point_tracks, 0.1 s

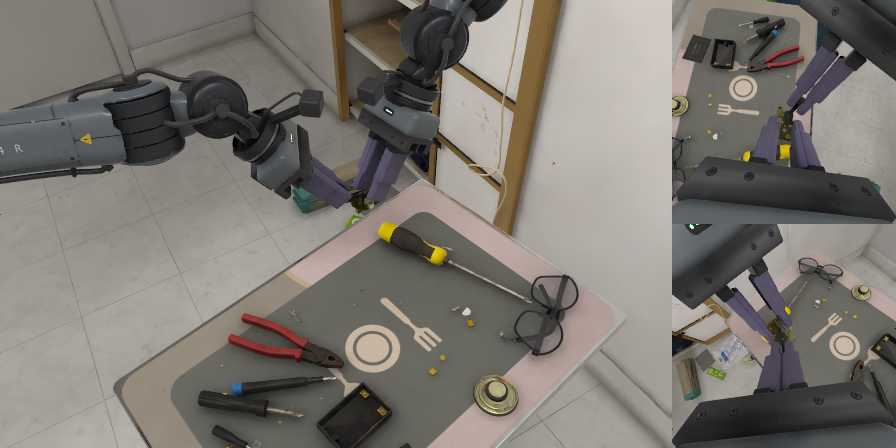R 2 -41 772, 70 47 55, 9 70 -71, 6. L 48 -51 780, -34 86 39, -58 -52 62, 21. Base. Camera 686, -8 -69 -72
0: (269.0, 144.3, 0.707)
1: (335.5, 186.1, 0.782)
2: (337.3, 198.7, 0.763)
10: (404.4, 103.3, 0.734)
11: (360.8, 178.5, 0.793)
12: (379.6, 192.9, 0.768)
base: (0.000, 0.000, 0.000)

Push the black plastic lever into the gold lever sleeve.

0: (268.0, 144.8, 0.708)
1: (334.7, 187.9, 0.780)
2: (336.1, 197.7, 0.766)
10: (404.1, 103.3, 0.734)
11: (365.1, 182.1, 0.787)
12: (374.4, 189.2, 0.774)
